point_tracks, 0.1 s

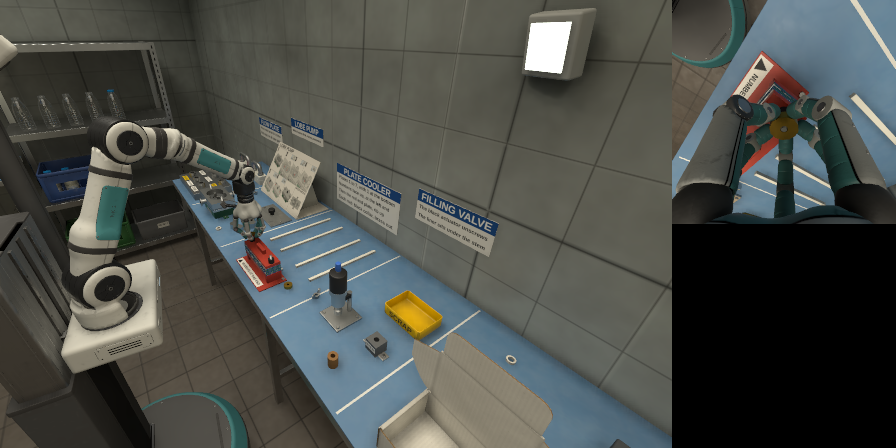R -330 41 1254, 0 86 51, 93 -19 32, 24, tips 0 -20 146, 19 -8 146, 14 14 145, -9 17 145, -20 -4 145. Base. Camera 786, 0 -86 -51
0: (246.3, 206.2, 1.193)
1: (244.8, 234.6, 1.247)
2: (256.2, 232.3, 1.261)
3: (0.000, -0.020, 0.146)
4: (0.019, -0.008, 0.146)
5: (0.014, 0.014, 0.145)
6: (-0.009, 0.017, 0.145)
7: (-0.020, -0.004, 0.145)
base: (0.000, 0.000, 0.000)

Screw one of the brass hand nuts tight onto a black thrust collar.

0: (246.0, 205.8, 1.192)
1: (246.7, 233.6, 1.250)
2: (254.4, 232.5, 1.257)
3: (0.000, 0.000, 0.134)
4: (-0.008, 0.003, 0.127)
5: (-0.006, -0.005, 0.128)
6: (0.003, -0.005, 0.129)
7: (0.006, -0.002, 0.129)
